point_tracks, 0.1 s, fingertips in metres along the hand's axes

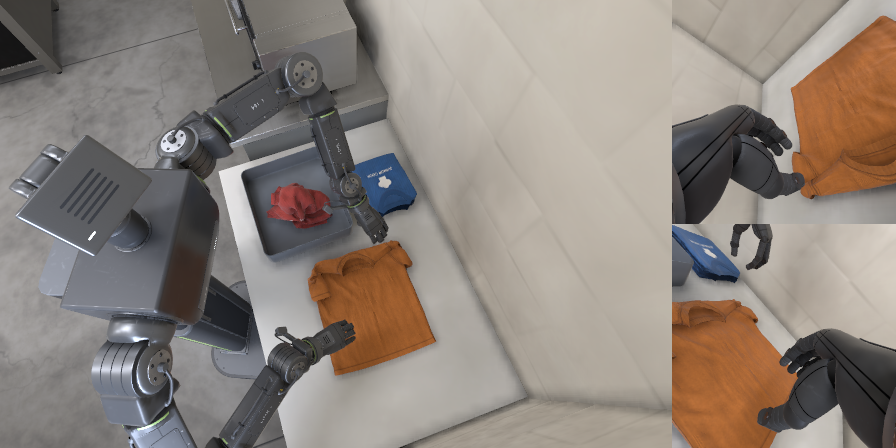R 1 296 1004, 22 28 93, 82 -58 -1, 52, tips 12 7 105, 17 72 105, 3 72 105, -10 72 102, -23 74 92. L 103 31 1115, 17 36 92, -59 -71 39, 29, tips 12 -19 105, 18 -61 106, 3 -62 105, -11 -62 102, -24 -64 92. Base. Camera 1208, -5 -40 -92
0: (324.7, 332.2, 0.892)
1: (324.5, 340.2, 1.005)
2: (346.4, 324.9, 1.004)
3 thumb: (0.012, 0.007, 0.105)
4 index: (0.017, 0.072, 0.105)
5 middle: (0.003, 0.072, 0.105)
6 ring: (-0.010, 0.072, 0.102)
7 little: (-0.023, 0.074, 0.092)
10: (365.3, 218.4, 1.005)
11: (364.2, 227.4, 1.125)
12: (374.4, 239.3, 1.106)
13 thumb: (0.012, -0.019, 0.105)
14 index: (0.018, -0.061, 0.106)
15 middle: (0.003, -0.062, 0.105)
16 ring: (-0.011, -0.062, 0.102)
17 little: (-0.024, -0.064, 0.092)
base: (0.000, 0.000, 0.000)

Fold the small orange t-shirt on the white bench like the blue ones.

0: (340.8, 336.9, 0.902)
1: (337.4, 345.5, 1.014)
2: (359.5, 330.7, 1.015)
5 middle: (0.003, 0.071, 0.105)
10: (362.0, 226.9, 1.016)
11: (359.4, 235.1, 1.136)
12: (369.8, 247.7, 1.116)
13 thumb: (0.012, -0.018, 0.105)
14 index: (0.018, -0.061, 0.105)
17 little: (-0.023, -0.064, 0.092)
